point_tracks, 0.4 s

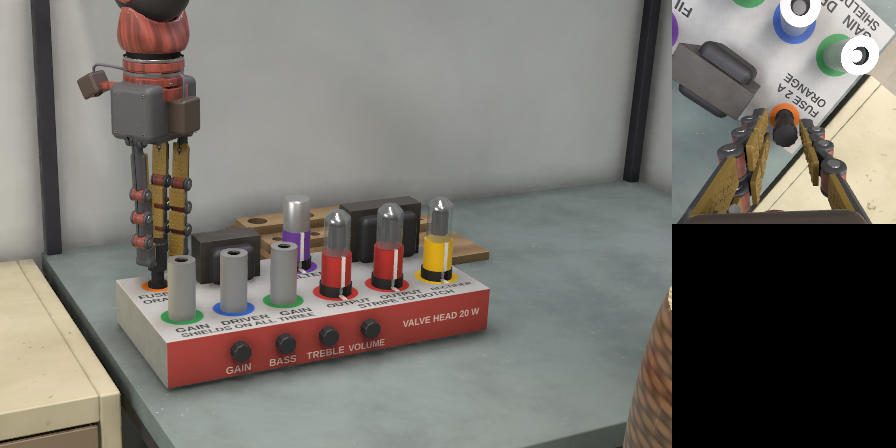R -195 20 1187, -3 95 30, -41 27 -87, 31. Base. Camera 505, 3 -95 -32
0: (154.1, 133.5, 1.151)
1: (169.2, 234.6, 1.210)
2: (143.0, 247.8, 1.165)
base: (0.000, 0.000, 0.000)

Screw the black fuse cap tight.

0: (154.1, 133.3, 1.150)
1: (153.4, 233.7, 1.210)
2: (159.8, 248.5, 1.164)
